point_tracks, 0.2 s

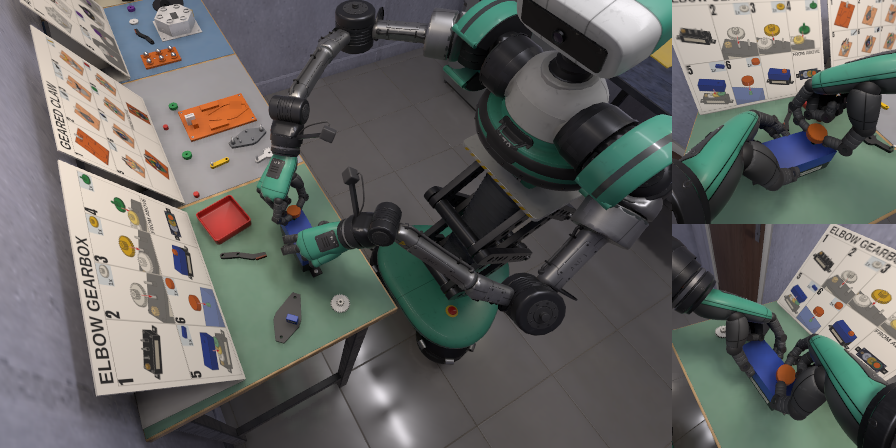R -90 -19 841, 24 66 72, -54 70 -47, 13, tips 18 27 107, 18 65 108, 6 45 62, -10 43 56, -22 42 50. L -70 28 837, -30 1 95, 88 -37 28, 46, tips 16 -17 124, 24 -78 125, 7 -78 125, -10 -42 56, -22 -42 51. Base. Camera 795, 5 -53 -85
0: (274.7, 173.0, 0.755)
1: (298.2, 209.1, 0.849)
2: (289.5, 219.4, 0.834)
3: (0.018, 0.027, 0.107)
4: (0.018, 0.065, 0.108)
5: (0.006, 0.045, 0.062)
6: (-0.010, 0.043, 0.056)
7: (-0.022, 0.042, 0.050)
10: (317.1, 236.9, 0.723)
11: (316.6, 230.0, 0.847)
12: (288.9, 241.7, 0.828)
13: (0.016, -0.017, 0.124)
14: (0.024, -0.078, 0.125)
15: (0.007, -0.078, 0.125)
16: (-0.010, -0.042, 0.056)
17: (-0.022, -0.042, 0.051)
base: (0.000, 0.000, 0.000)

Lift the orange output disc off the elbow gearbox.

0: (274.3, 172.5, 0.752)
1: (296.3, 210.7, 0.843)
2: (290.9, 217.1, 0.834)
3: (0.020, 0.051, 0.093)
4: (0.023, 0.042, 0.094)
7: (-0.021, 0.041, 0.051)
10: (316.8, 237.7, 0.726)
11: (313.4, 232.0, 0.847)
12: (292.0, 241.2, 0.833)
13: (0.020, -0.062, 0.107)
14: (0.022, -0.053, 0.119)
15: (0.005, -0.054, 0.117)
17: (-0.022, -0.041, 0.051)
